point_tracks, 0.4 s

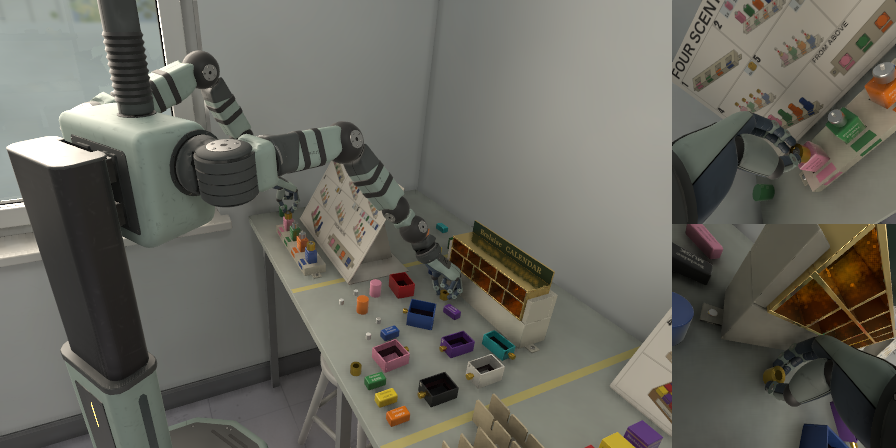R 285 180 1172, -2 89 45, 94 17 -29, 17, tips 13 24 104, 20 54 105, 5 53 105, -8 36 47. L -154 -47 1424, -2 89 45, -91 17 -39, 10, tips 13 -29 104, 20 -52 105, 5 -52 105, -8 -34 54. Base. Camera 708, 2 -89 -46
0: (449.8, 252.4, 1.117)
1: (436.7, 290.2, 1.177)
2: (450.8, 293.2, 1.167)
3: (0.013, 0.024, 0.104)
4: (0.020, 0.054, 0.105)
5: (0.005, 0.053, 0.105)
6: (-0.008, 0.036, 0.047)
10: (285.9, 172.8, 1.370)
11: (282.4, 209.0, 1.418)
12: (291.3, 207.5, 1.430)
13: (0.013, -0.029, 0.104)
14: (0.020, -0.052, 0.105)
15: (0.005, -0.052, 0.105)
16: (-0.008, -0.034, 0.054)
base: (0.000, 0.000, 0.000)

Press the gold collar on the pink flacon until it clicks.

0: (449.5, 252.4, 1.116)
1: (439.3, 290.8, 1.174)
2: (447.6, 292.6, 1.168)
3: (0.014, 0.039, 0.099)
4: (0.019, 0.046, 0.102)
5: (0.004, 0.046, 0.102)
6: (-0.008, 0.035, 0.048)
10: (285.4, 169.8, 1.364)
11: (280.1, 206.6, 1.410)
12: (292.7, 204.5, 1.426)
13: (0.012, -0.022, 0.105)
14: (0.020, -0.057, 0.106)
15: (0.005, -0.057, 0.106)
16: (-0.008, -0.033, 0.055)
